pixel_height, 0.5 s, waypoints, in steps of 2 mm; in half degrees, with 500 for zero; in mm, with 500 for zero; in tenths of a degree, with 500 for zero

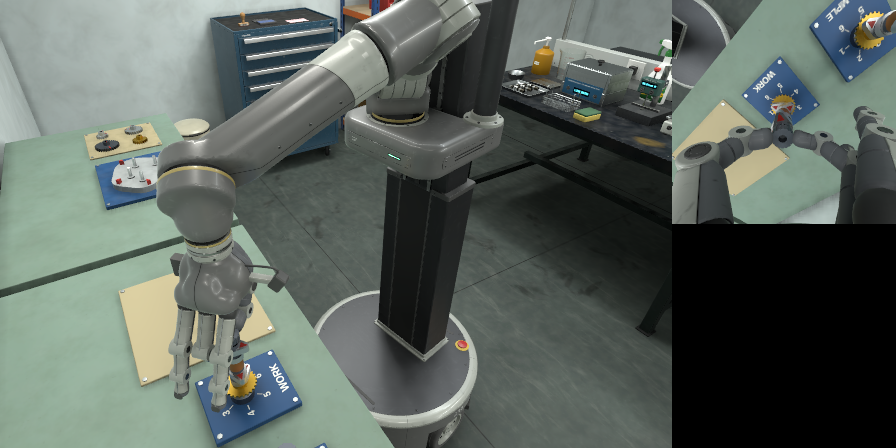R -168 544 468, 0 100 0, -27 0 -96, 22, tips 0 -25 157, 30 99 175, 0 20 160, -30 94 177. Base. Camera 1551, -1 58 82, 100 1 0

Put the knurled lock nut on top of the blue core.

R230338503500513500485t500507497i500500500m500489495r500500500 B500500500
